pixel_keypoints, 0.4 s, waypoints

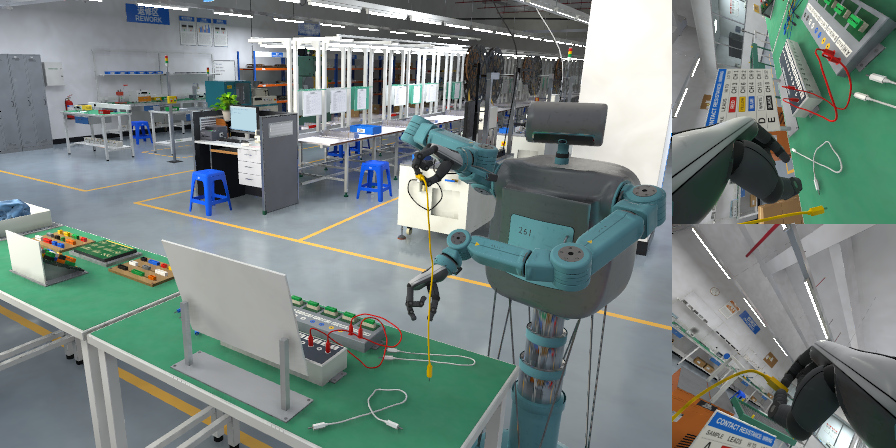R 193 -113 1299, -74 65 -17, -52 -71 -48, 0, tips 19 35 106, 19 56 108, 7 44 63. L 227 243 1413, -5 95 -31, 100 3 -8, 15, tips 15 -26 124, 16 -68 125, 7 -44 74. Base. Camera 832, 1 -96 -28

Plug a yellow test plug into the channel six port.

R612383500t502517490i504483488m500500500 L584569500589635500579634500t500500501i500500500m500500500 B500500500
